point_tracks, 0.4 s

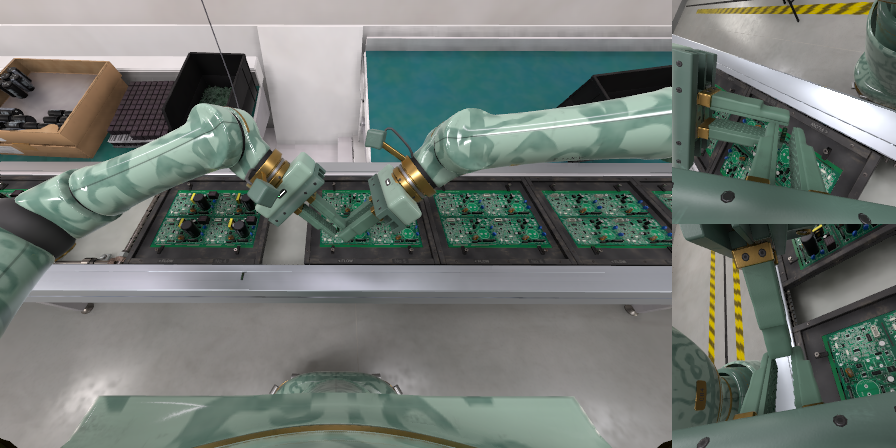R 20 10 394, -71 56 43, 1 -60 80, 15. L -3 3 389, 71 57 41, -70 57 43, 13. Base. Head 0 57. Camera 497, 0 -54 -84
0: (403.6, 185.8, 0.342)
1: (346.4, 235.1, 0.380)
2: (345.9, 222.5, 0.408)
10: (276.9, 179.5, 0.341)
11: (326.8, 229.7, 0.396)
12: (339.9, 219.2, 0.382)
base: (0.000, 0.000, 0.000)
head: (0.002, 0.999)

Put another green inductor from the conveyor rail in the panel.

0: (403.5, 185.7, 0.342)
1: (346.2, 233.2, 0.384)
2: (345.8, 224.0, 0.404)
10: (276.5, 177.7, 0.341)
11: (326.2, 228.5, 0.396)
12: (339.4, 217.9, 0.382)
